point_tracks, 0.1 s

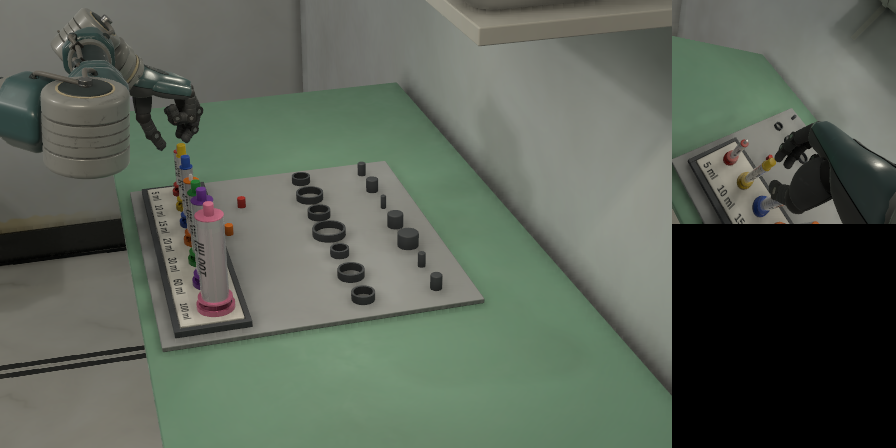R -248 -132 1690, 12 84 53, 76 -41 49, 23, tips 16 28 124, 24 66 126, 6 65 125, -10 40 64, -22 40 56. Camera 805, -2 -89 -46
0: (154.6, 62.7, 1.627)
1: (158.6, 141.1, 1.680)
2: (182.5, 130.3, 1.701)
3: (0.016, 0.028, 0.124)
4: (0.024, 0.066, 0.126)
5: (0.006, 0.065, 0.125)
6: (-0.010, 0.040, 0.064)
7: (-0.022, 0.040, 0.056)

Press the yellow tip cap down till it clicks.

0: (154.9, 67.1, 1.629)
1: (158.5, 145.5, 1.681)
2: (182.9, 134.5, 1.703)
3: (0.015, 0.027, 0.124)
4: (0.024, 0.066, 0.125)
6: (-0.010, 0.040, 0.065)
7: (-0.022, 0.040, 0.057)
